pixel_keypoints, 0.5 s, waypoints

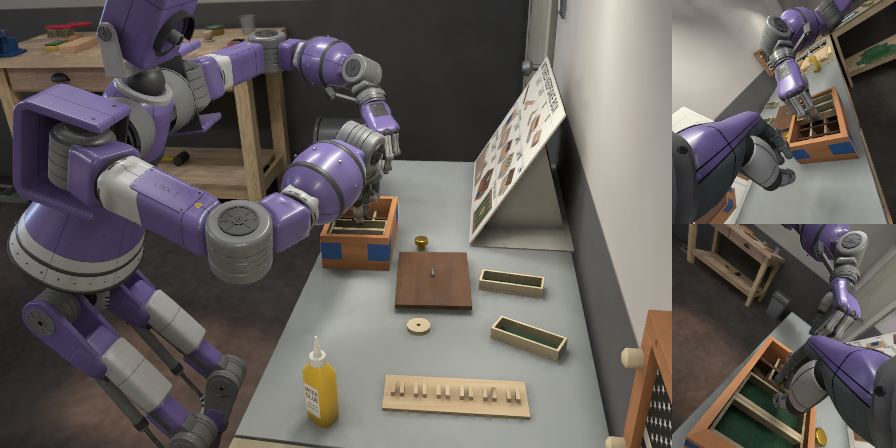R 49 -19 1271, 6 86 51, 13 -52 85, 14, tips 15 32 124, 24 61 125, 6 61 125, -10 40 65. L 95 -123 1385, 11 95 31, -29 -27 92, 14, tips 15 -32 125, 24 -61 125, 7 -61 125, -10 -40 66. Base. Camera 1507, -6 -89 -46

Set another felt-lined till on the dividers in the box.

R519355476521448475523433480t500500500i500500500m500500500r500500500 L538331500t500500500m500500500r500500500 B500500500
